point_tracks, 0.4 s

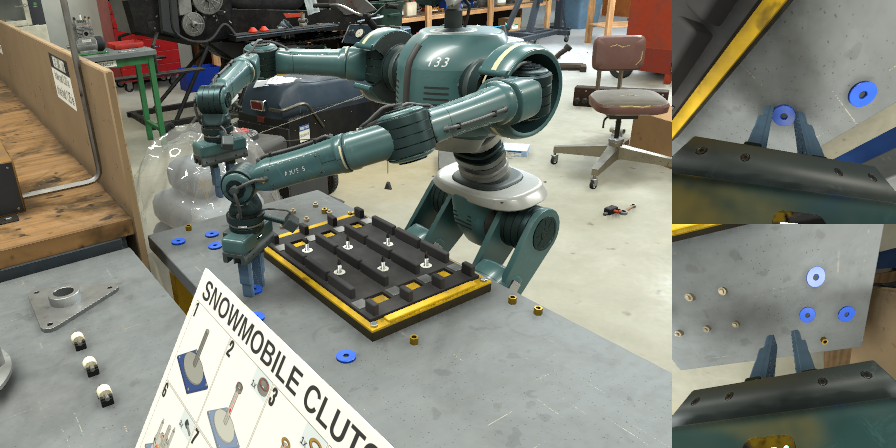R -252 -77 1416, 5 91 40, -80 28 -53, 22. L -157 117 1180, 5 91 40, -38 39 -84, 31. Base. Camera 585, -5 -91 -40
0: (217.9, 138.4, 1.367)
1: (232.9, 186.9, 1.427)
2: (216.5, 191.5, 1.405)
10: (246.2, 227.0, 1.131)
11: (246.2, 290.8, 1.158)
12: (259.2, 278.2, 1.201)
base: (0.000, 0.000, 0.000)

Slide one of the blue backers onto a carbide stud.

10: (250.5, 219.4, 1.127)
11: (254.6, 280.0, 1.166)
12: (259.5, 275.1, 1.183)
